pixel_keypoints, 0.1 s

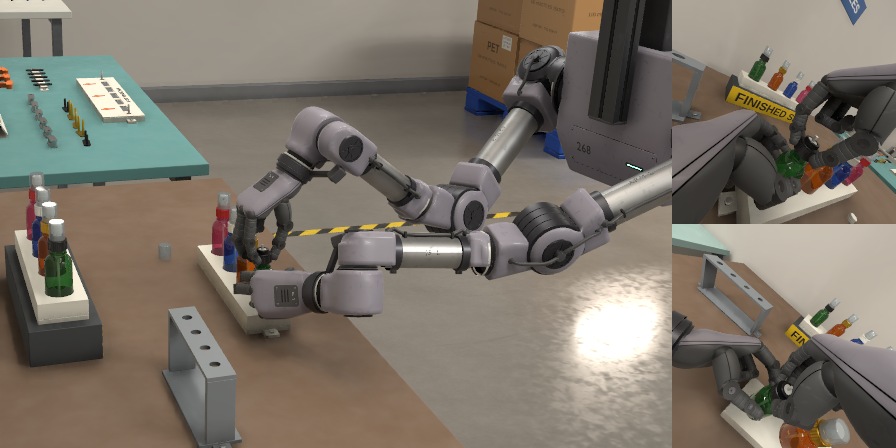R -119 51 1757, -5 94 34, -86 13 -49, 19, tips 13 28 123, 22 62 125, 5 64 125, -11 40 63, -27 38 57. L -120 92 1767, -27 -1 96, 96 -4 27, 31, tips 16 -23 124, 23 -70 125, 5 -69 125, -12 -43 56, -28 -40 51. Base. Camera 787, 5 -94 -35

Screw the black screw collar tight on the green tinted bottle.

R429441499434545495420544505t508548472i498472487m500473486r500500497l500500498 L443589500438581499417584501t506450473i498529489m500527488r500500500l500500500
